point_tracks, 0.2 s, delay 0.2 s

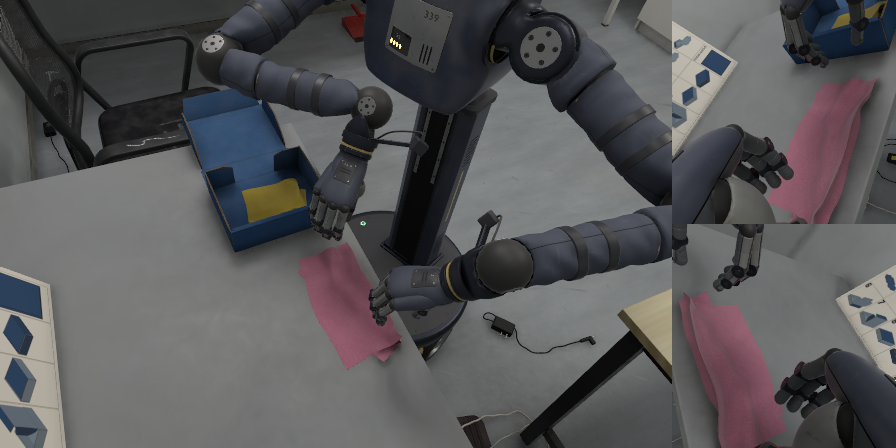R 11 2 950, -9 66 75, -43 65 -63, 36, tips 15 21 125, 21 72 125, 4 72 125, -13 73 122, -28 75 109. L 109 140 847, -10 63 77, 96 26 -9, 36, tips 15 -21 125, 21 -72 125, 4 -72 125, -13 -73 121, -28 -74 109. Base. Camera 1633, 6 -64 -77
0: (348.1, 177.5, 0.860)
1: (347.0, 214.4, 0.967)
2: (334.3, 233.8, 0.932)
3: (0.015, 0.021, 0.125)
4: (0.021, 0.072, 0.125)
5: (0.004, 0.072, 0.125)
6: (-0.013, 0.073, 0.122)
7: (-0.028, 0.075, 0.109)
10: (416.4, 266.6, 0.754)
11: (416.9, 311.5, 0.844)
12: (384.0, 302.3, 0.849)
13: (0.015, -0.021, 0.125)
14: (0.021, -0.072, 0.125)
15: (0.004, -0.072, 0.125)
16: (-0.013, -0.073, 0.121)
17: (-0.028, -0.074, 0.109)
base: (0.000, 0.000, 0.000)

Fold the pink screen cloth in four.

0: (336.0, 177.7, 0.843)
1: (334.7, 213.0, 0.952)
2: (327.5, 235.4, 0.916)
3: (0.015, 0.020, 0.125)
7: (-0.027, 0.075, 0.109)
10: (409.8, 260.0, 0.749)
11: (412.4, 308.5, 0.835)
12: (381.0, 294.1, 0.848)
13: (0.015, -0.020, 0.125)
17: (-0.028, -0.075, 0.109)
